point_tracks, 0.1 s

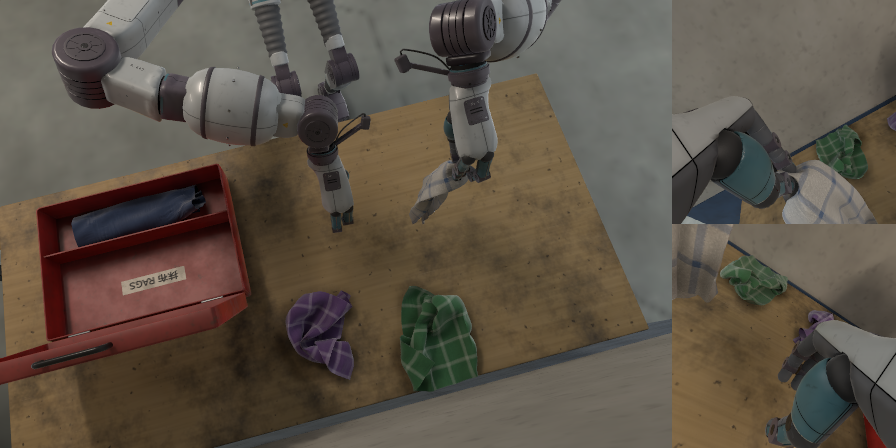R 8 -46 1189, 2 23 97, 16 96 -23, 50, tips 21 22 153, 30 93 154, 6 93 155. L 229 -101 919, 9 45 89, -29 -84 46, 0, tips 20 -47 153, 30 -64 155, 6 -62 153. Base. Camera 2020, -4 -29 -96
0: (337.7, 188.6, 1.073)
1: (335.8, 189.5, 1.197)
2: (340.8, 217.6, 1.181)
3: (0.021, 0.022, 0.153)
4: (0.030, 0.093, 0.154)
5: (0.006, 0.093, 0.155)
10: (469.7, 127.5, 0.813)
11: (457.6, 163.7, 0.924)
12: (462.0, 172.4, 0.915)
13: (0.020, -0.047, 0.153)
14: (0.030, -0.064, 0.155)
15: (0.006, -0.062, 0.153)
base: (0.000, 0.000, 0.000)

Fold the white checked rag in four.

0: (337.7, 187.8, 1.072)
1: (335.9, 188.9, 1.197)
2: (340.7, 217.1, 1.180)
10: (469.8, 126.2, 0.812)
11: (457.7, 162.7, 0.923)
12: (462.1, 171.4, 0.914)
13: (0.025, -0.077, 0.140)
14: (0.029, -0.039, 0.144)
15: (0.007, -0.054, 0.149)
